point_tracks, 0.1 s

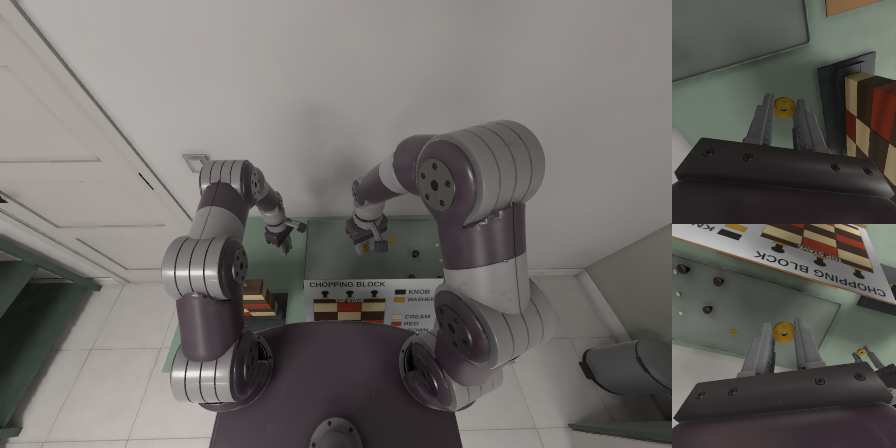R 80 64 683, 4 62 79, -90 37 -25, 27. L -184 91 882, 6 70 72, -41 67 -62, 26. Base. Head 0 54. Camera 947, 0 -58 -81
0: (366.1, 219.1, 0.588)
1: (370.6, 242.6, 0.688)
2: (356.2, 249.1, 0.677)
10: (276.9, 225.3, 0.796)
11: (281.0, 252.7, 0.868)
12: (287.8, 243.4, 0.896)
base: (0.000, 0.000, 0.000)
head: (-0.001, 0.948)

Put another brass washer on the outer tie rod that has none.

0: (339.3, 225.7, 0.586)
1: (343.0, 250.2, 0.683)
2: (336.7, 252.9, 0.678)
10: (263.6, 227.9, 0.736)
11: (271.2, 254.9, 0.813)
12: (275.5, 251.0, 0.824)
head: (0.001, 0.949)
